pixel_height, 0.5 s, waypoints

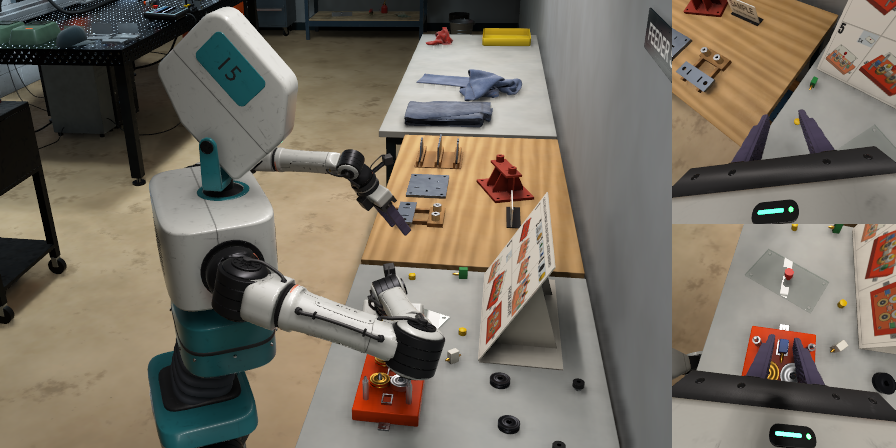R 111 995 1474, 11 82 56, 98 0 -20, 34. L 144 899 1886, 50 82 29, 50 0 -87, 54. Base. Camera 1059, -1 43 90, 100 3 0

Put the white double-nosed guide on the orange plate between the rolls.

R405311142499516500500 L398224160
